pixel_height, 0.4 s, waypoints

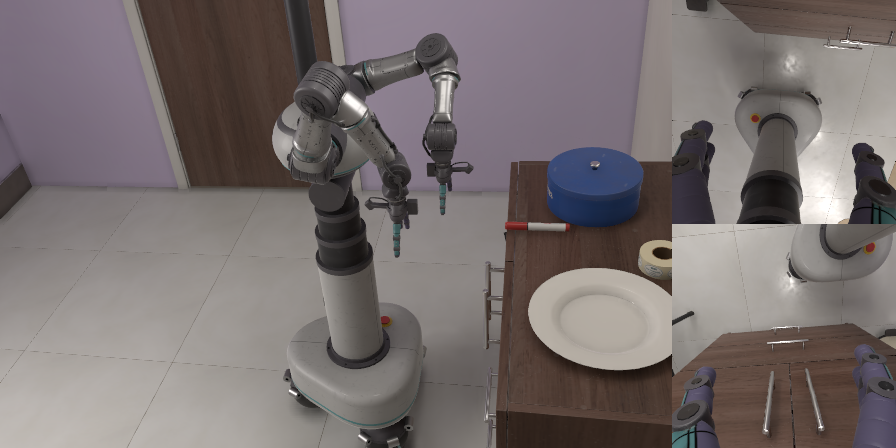R 17 944 1262, 0 100 0, 22 0 98, 83, tips 0 -50 96, 8 49 97, -8 49 97. L 135 1006 1485, 0 100 0, -22 0 -98, 83, tips 0 50 96, 8 -49 97, -8 -49 97. Camera 1485, -7 57 82, 99 13 0

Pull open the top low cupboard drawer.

R403274439 L446232377
